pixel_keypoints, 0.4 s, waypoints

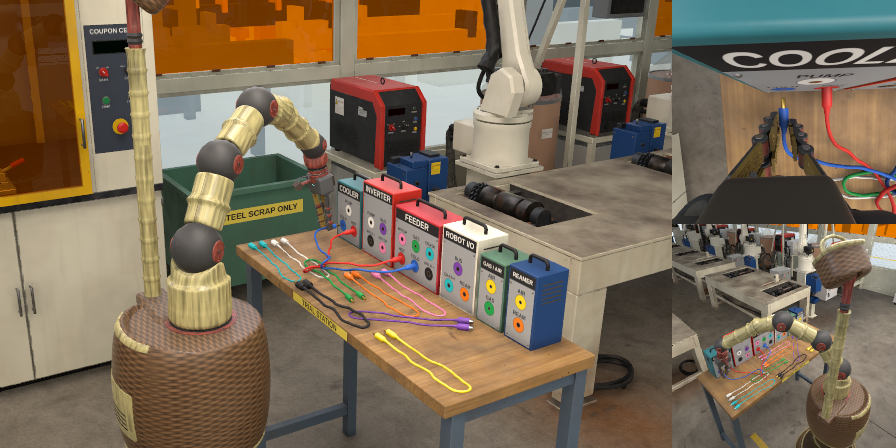R -28 -1 2660, 16 89 43, 52 29 -80, 14. Base. Camera 958, 1 -94 -34

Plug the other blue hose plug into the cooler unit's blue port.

R488449502492497500495499504
